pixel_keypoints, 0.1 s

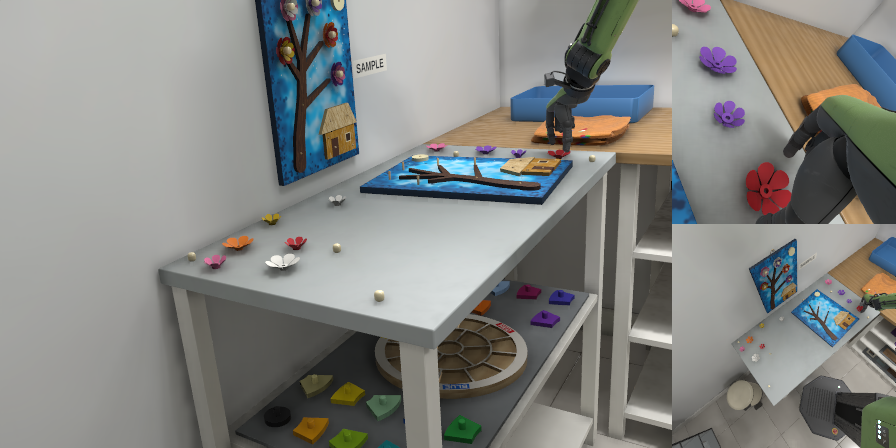R 512 -187 1470, 9 94 32, -7 -31 95, 42, tips 15 8 124, 15 86 125, 6 44 74, -10 40 66. Base. Camera 379, -10 -94 -32

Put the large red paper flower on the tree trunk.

R721308503726389505715383501t500500500i500500500m500499500r500500500 B500500500
